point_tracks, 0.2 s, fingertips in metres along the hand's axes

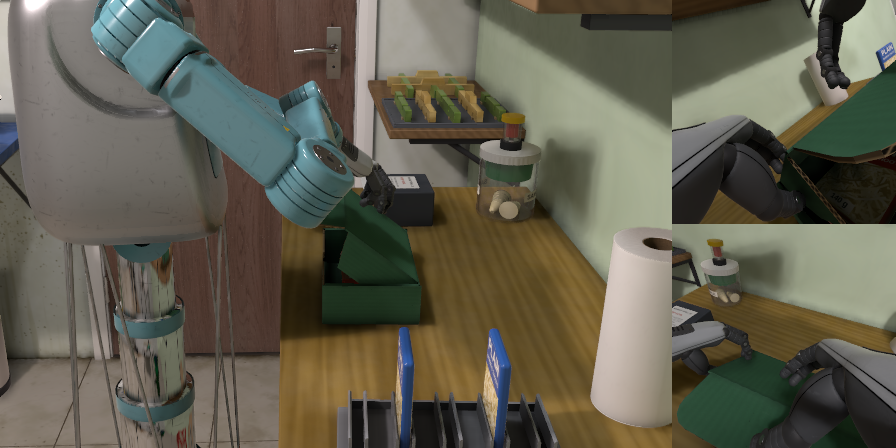R 10 -61 1515, -22 60 77, 97 22 10, 73, tips 15 2 125, 22 90 125, 4 91 125. L 69 -28 1651, 24 97 -3, -88 23 41, 32, tips 13 -22 124, 21 -70 125, 4 -70 125. Base. Camera 702, 1 -93 -37
0: (356.2, 145.6, 1.423)
1: (315.8, 184.1, 1.510)
2: (365.2, 195.6, 1.520)
3 thumb: (0.015, 0.002, 0.125)
4 index: (0.022, 0.090, 0.125)
5 middle: (0.004, 0.091, 0.125)
10: (354.9, 150.8, 1.655)
11: (357.8, 212.1, 1.662)
12: (381.3, 205.8, 1.640)
13 thumb: (0.013, -0.022, 0.124)
14 index: (0.021, -0.070, 0.125)
15 middle: (0.004, -0.070, 0.125)
base: (0.000, 0.000, 0.000)

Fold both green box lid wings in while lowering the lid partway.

0: (356.2, 145.1, 1.426)
1: (316.0, 183.4, 1.513)
2: (365.3, 194.9, 1.523)
10: (354.8, 151.8, 1.655)
11: (357.6, 213.1, 1.662)
12: (381.0, 206.9, 1.640)
13 thumb: (0.015, -0.022, 0.125)
14 index: (0.021, -0.069, 0.125)
15 middle: (0.004, -0.069, 0.125)
